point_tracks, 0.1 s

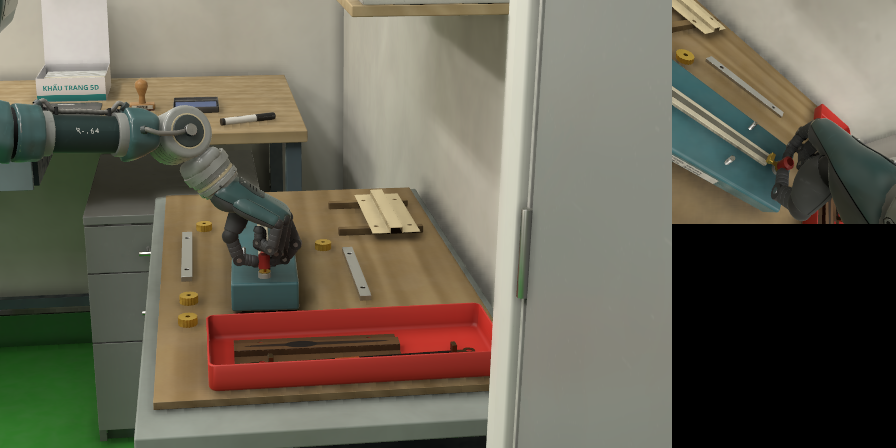R -97 63 1532, 3 96 28, 100 -5 7, 4, tips 18 33 106, 18 59 107, 7 45 63, -10 43 56, -22 42 51. Base. Camera 623, 0 -95 -32
0: (260.1, 184.0, 1.499)
1: (255.3, 269.5, 1.532)
2: (272.6, 268.6, 1.533)
3: (0.018, 0.033, 0.106)
4: (0.018, 0.059, 0.107)
5: (0.007, 0.045, 0.063)
6: (-0.010, 0.043, 0.056)
7: (-0.022, 0.042, 0.051)
base: (0.000, 0.000, 0.000)

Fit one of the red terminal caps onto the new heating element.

0: (259.9, 185.9, 1.500)
1: (256.5, 271.2, 1.533)
2: (271.1, 270.5, 1.534)
3: (0.018, 0.035, 0.105)
4: (0.019, 0.054, 0.106)
5: (0.007, 0.045, 0.062)
6: (-0.010, 0.044, 0.056)
